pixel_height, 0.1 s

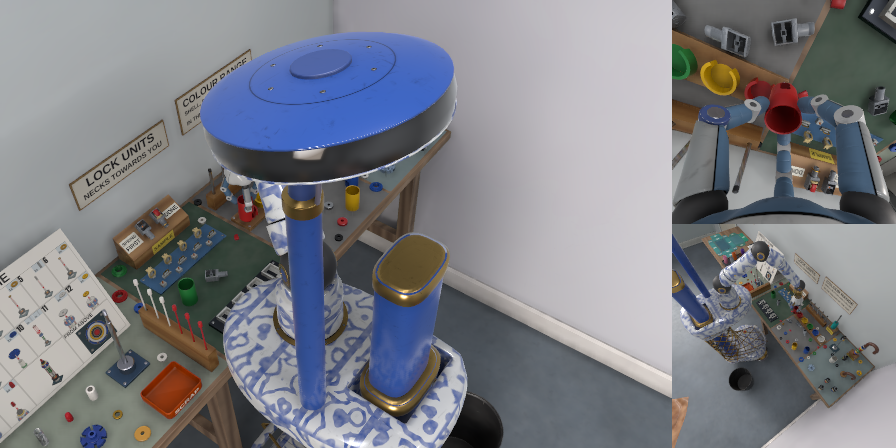R -250 1265 1305, -1 100 -1, -65 -1 -76, 37, tips 0 -27 146, 22 13 146, -23 13 146. Base. Camera 1376, 0 72 69, 100 0 0

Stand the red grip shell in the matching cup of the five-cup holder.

R244194108501523500485t500507498i490495497m510495496 B500500500
